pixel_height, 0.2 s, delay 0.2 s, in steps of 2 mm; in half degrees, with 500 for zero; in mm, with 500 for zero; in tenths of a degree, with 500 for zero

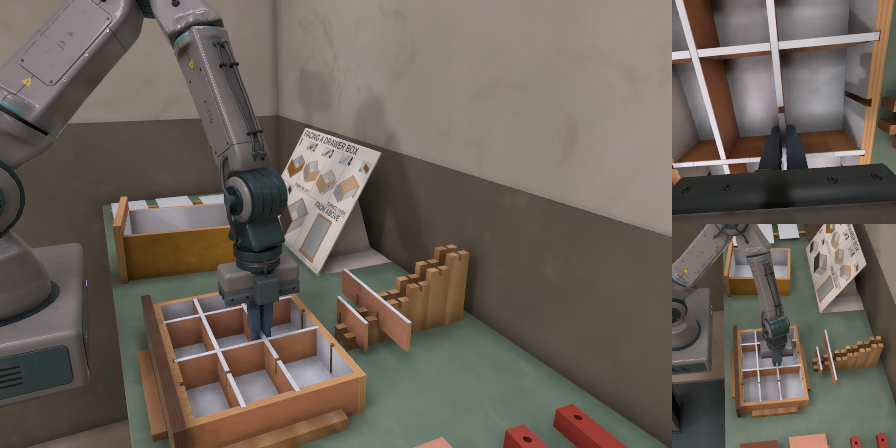R -110 405 656, -1 100 0, 90 1 44, 5. Base. Camera 1297, 0 32 95, 100 -1 0

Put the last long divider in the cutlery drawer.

R260336445501500499511 B500500500
